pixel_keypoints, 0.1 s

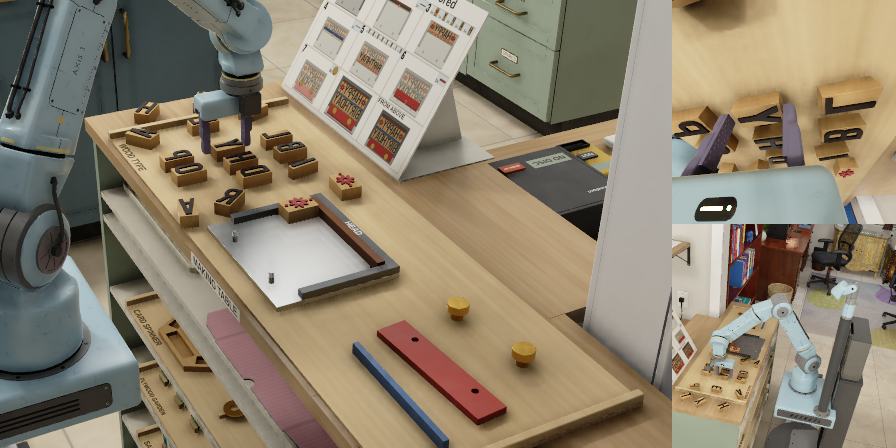R -156 -142 1864, -3 86 50, 88 -22 42, 60. Camera 860, 3 -86 -51

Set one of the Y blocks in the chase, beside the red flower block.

R405271500395374505417368495
